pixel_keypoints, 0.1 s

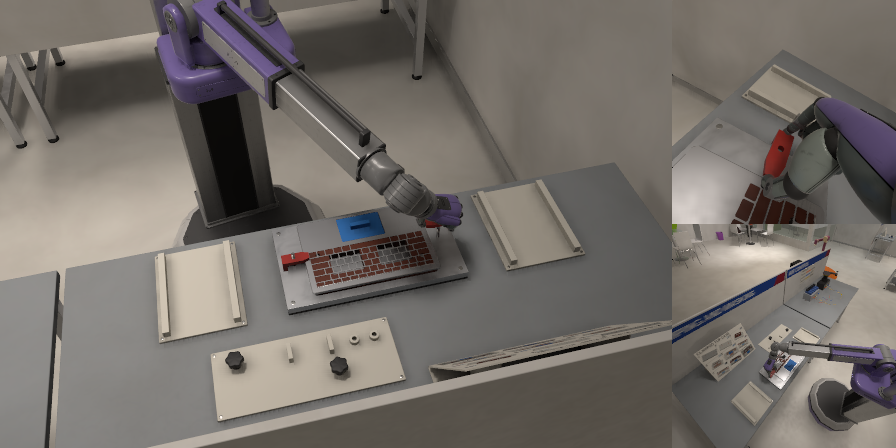R 244 -10 1557, -1 44 90, 98 -19 10, 34, tips 15 10 122, 15 84 123, 7 33 70, -8 29 64, -17 31 57. Base. Camera 1283, -4 -65 -76

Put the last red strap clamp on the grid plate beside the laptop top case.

R609458501594496501609491500t502524496i502478499m500500500r500501499l500500501 B500500500
